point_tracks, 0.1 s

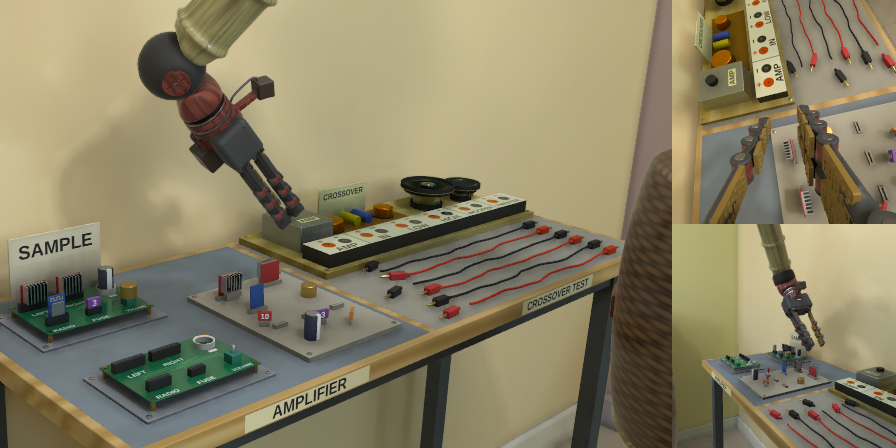R -84 -29 1331, 42 59 69, 59 40 -70, 32. Camera 509, 6 -95 -30
0: (234.6, 148.4, 1.249)
1: (266.5, 195.9, 1.349)
2: (286.2, 210.1, 1.313)

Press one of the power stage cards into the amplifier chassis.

0: (215.5, 174.2, 1.249)
1: (250.6, 217.6, 1.351)
2: (274.0, 227.4, 1.316)
